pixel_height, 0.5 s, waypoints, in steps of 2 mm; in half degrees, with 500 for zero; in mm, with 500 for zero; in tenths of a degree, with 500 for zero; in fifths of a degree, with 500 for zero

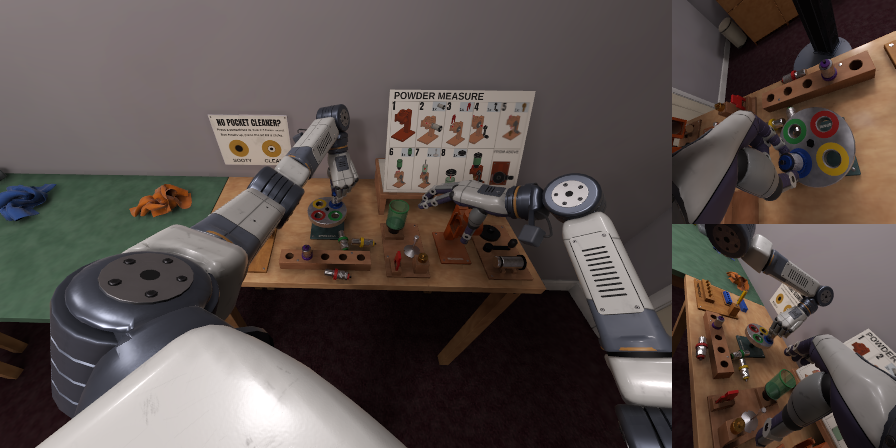R 241 429 412, -26 94 22, -71 -34 62, 96, tips 15 -12 123, 21 106 124, 4 106 125, -13 107 122, -28 104 102. L 0 541 631, -6 98 19, -33 -20 92, 12, tips 15 -28 124, 15 -64 125, 7 -45 62, -10 -43 56, -22 -42 51. Base. Head 42 47. Camera 1484, 0 73 68, 100 0 0

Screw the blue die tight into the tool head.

R443220528500500501500 L335194472500549501488t502482495i503517494m500501500r500500500l500500500 B500500500 E499500
